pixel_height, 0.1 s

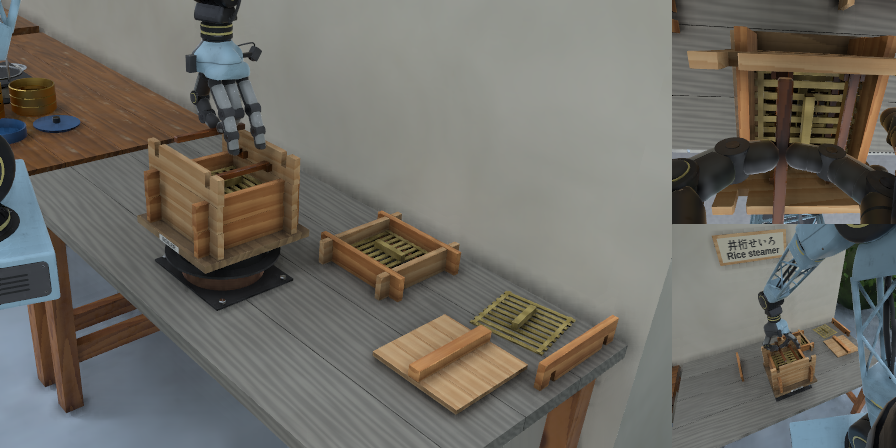R -196 546 1416, 2 100 -4, 66 -4 -75, 5, tips 0 -16 158, 30 95 177, 0 12 160, -30 94 176. Base. Camera 847, 3 46 89, 100 -6 0

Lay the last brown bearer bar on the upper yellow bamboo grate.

R218132293502499498495t500504498i500500500m500495497r500500500 B500500500
